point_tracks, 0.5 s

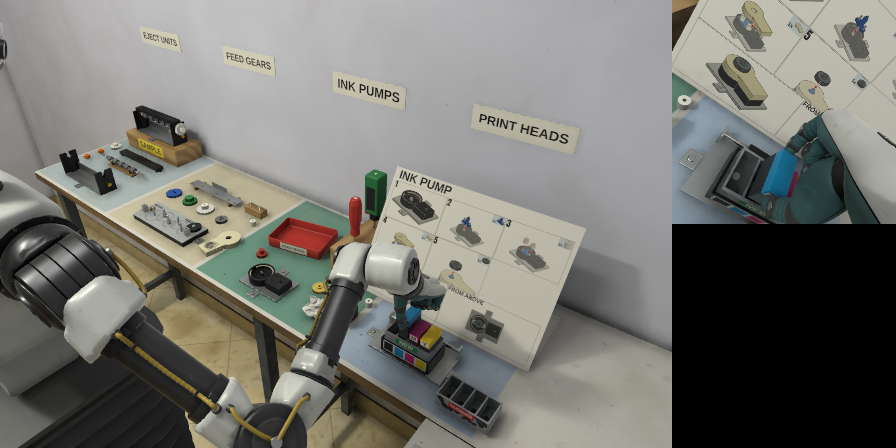R 146 178 988, 0 82 57, 63 -44 64, 25, tips 15 20 124, 14 75 125, 6 45 63, -10 43 56, -22 42 51. Base. Camera 803, -2 -83 -55
0: (415.0, 266.7, 0.920)
1: (403.3, 320.7, 0.974)
2: (415.7, 307.7, 1.003)
3: (0.015, 0.020, 0.124)
4: (0.014, 0.075, 0.125)
5: (0.006, 0.045, 0.063)
6: (-0.010, 0.043, 0.056)
7: (-0.022, 0.042, 0.051)
base: (0.000, 0.000, 0.000)

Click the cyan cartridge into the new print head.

0: (414.5, 272.4, 0.928)
1: (405.1, 323.4, 0.987)
2: (413.4, 314.7, 1.006)
3: (0.019, 0.062, 0.108)
4: (0.022, 0.031, 0.106)
7: (-0.021, 0.042, 0.051)
